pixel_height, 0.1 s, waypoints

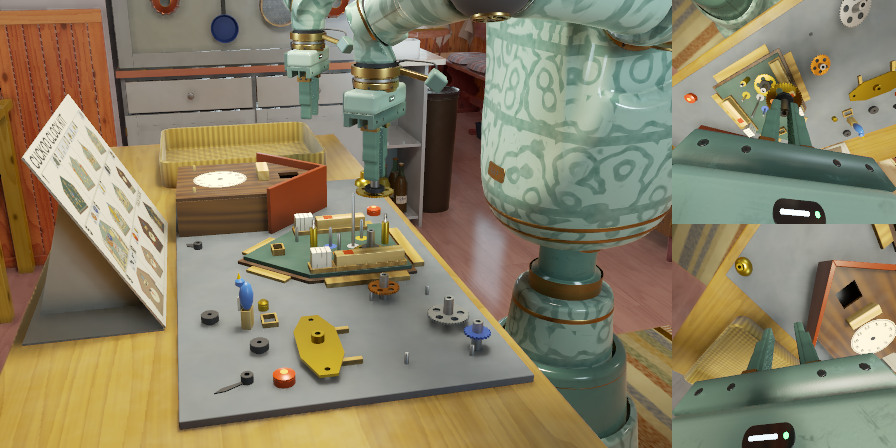R -54 299 1377, 0 100 0, -31 0 -95, 29. L 55 301 985, 0 100 -1, -47 -1 -89, 12. Base. Camera 475, 0 36 93, 100 1 0

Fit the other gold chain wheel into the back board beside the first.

R309110177500499500500 L365150184501500500489 B500500500
